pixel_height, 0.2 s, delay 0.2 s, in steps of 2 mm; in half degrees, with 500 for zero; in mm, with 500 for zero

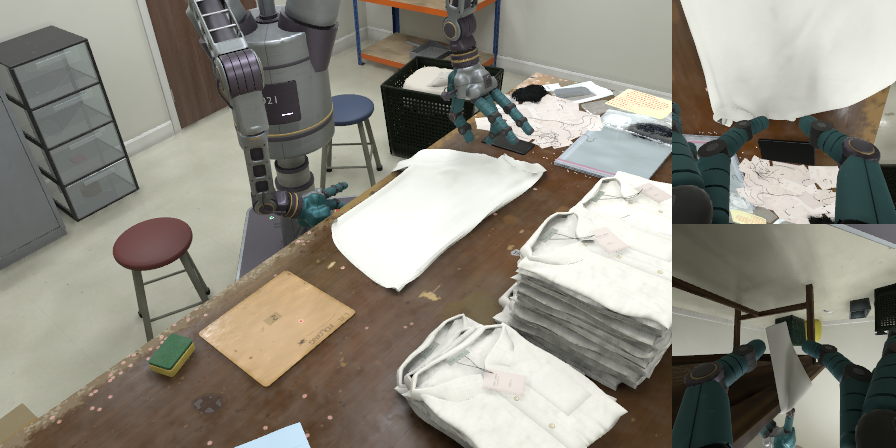R -48 1250 1688, 82 51 26, -31 0 95, 63, tips 0 -47 232, 37 165 206, 0 44 235, -37 165 206. L 353 1006 1754, 17 97 -19, -63 25 73, 52, tips 0 41 232, 37 -164 207, 0 -39 235, -37 -164 207. Camera 1851, -6 60 80, 99 10 0

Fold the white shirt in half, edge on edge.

R366224292498502503501t500500500i500500500m500500500 L477135421499500499501t500500500i500500500m500500500r500499499
